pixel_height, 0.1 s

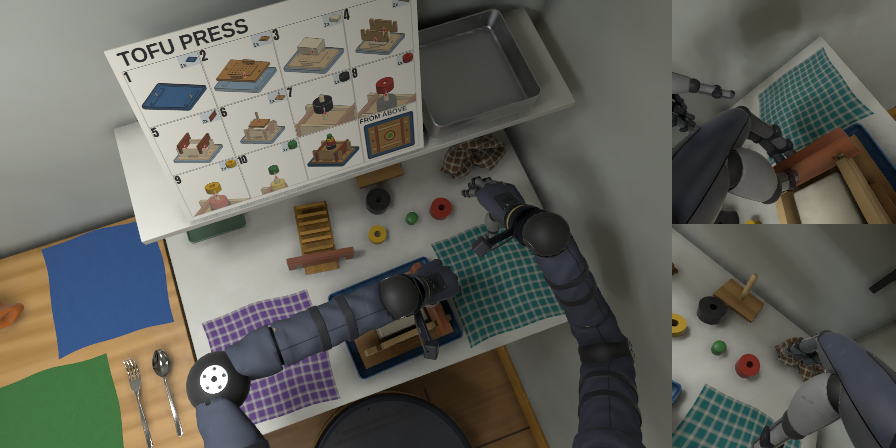R 303 1005 328, 0 100 0, -33 0 94, 96, tips 15 -12 123, 21 106 124, 4 106 125, -13 107 122, -28 104 102. L 205 1043 171, -2 100 2, -91 -1 -42, 7, tips 14 -34 124, 24 -56 125, 6 -57 126, -10 -43 55, -22 -42 50. Base. Camera 1180, 1 96 30, 100 -1 0

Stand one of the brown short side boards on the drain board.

R478216175 L431295132500500500493t501488496i498507498m499506497r500500500l501501500
